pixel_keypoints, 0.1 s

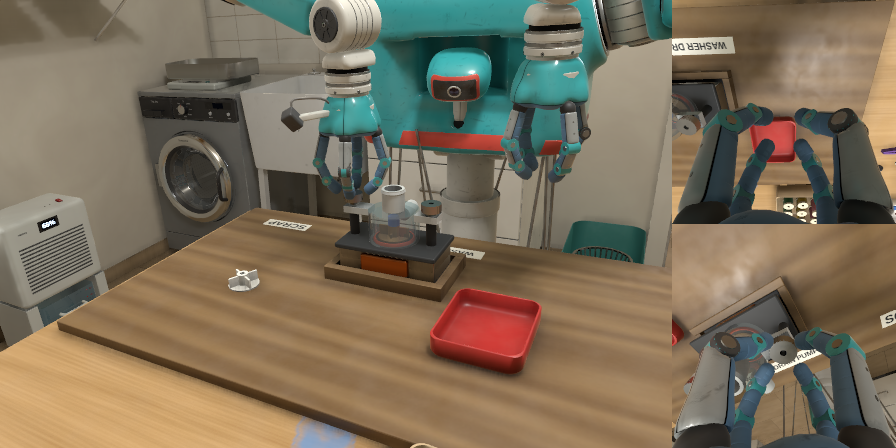R 23 -54 761, 6 92 38, 21 -38 90, 31, tips 0 -22 123, 22 0 123, 0 22 123, -22 0 123. L 247 -69 648, 8 92 39, 97 -17 20, 31, tips 0 22 123, 22 0 123, 0 -22 123, -22 0 123. Base. Camera 383, -7 -92 -38

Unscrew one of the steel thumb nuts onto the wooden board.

R512320504506457509526441498t500500500i500500500m500500500r500500500 L713258500725408501684418499t500500500i500500500m500500500r500500500 B500500500
